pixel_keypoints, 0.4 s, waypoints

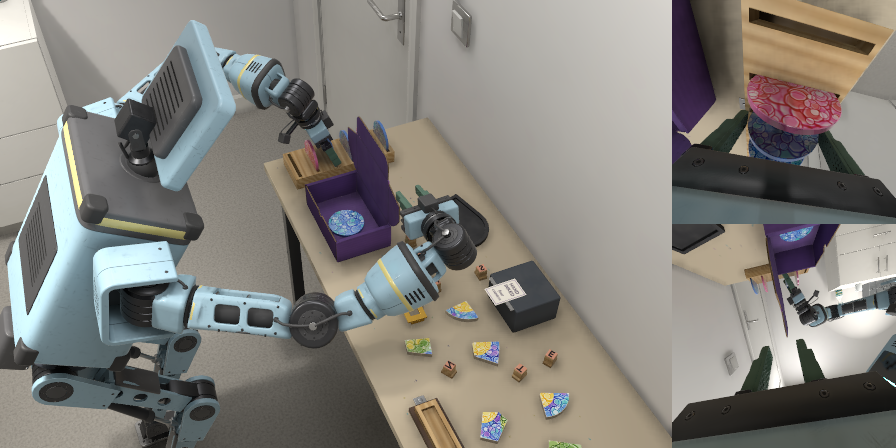R 158 -63 1725, -35 -52 78, -93 31 -21, 35. L -18 -199 2146, 38 55 74, -36 -65 67, 96. Base. Camera 1455, -4 -70 -72

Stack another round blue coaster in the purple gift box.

L473334493485362491499396495
